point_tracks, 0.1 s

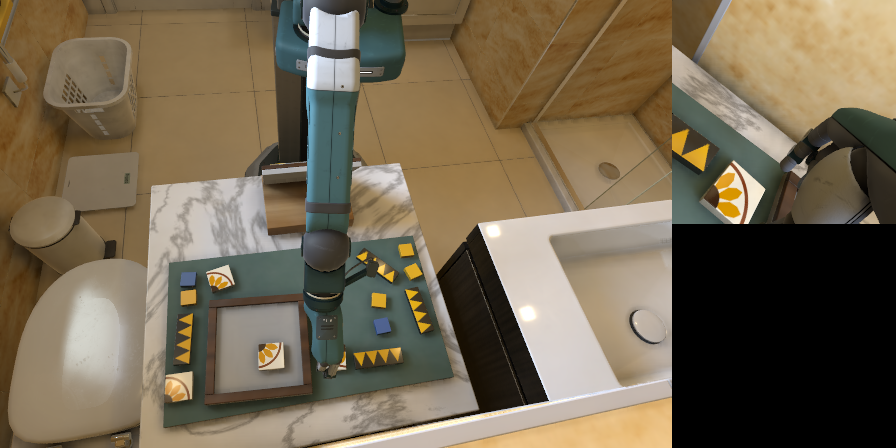R -18 237 735, -11 50 86, 4 87 -50, 38, tips 16 10 125, 15 83 125, 6 43 74. Base. Camera 822, 9 -49 -87
0: (331.8, 334.3, 0.632)
1: (324.8, 335.3, 0.749)
2: (325.8, 367.4, 0.720)
3: (0.016, 0.010, 0.125)
4: (0.015, 0.083, 0.125)
5: (0.006, 0.043, 0.074)
base: (0.000, 0.000, 0.000)

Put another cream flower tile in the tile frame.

0: (339.1, 335.2, 0.641)
1: (333.0, 336.3, 0.759)
2: (333.8, 368.1, 0.730)
3: (0.016, 0.011, 0.125)
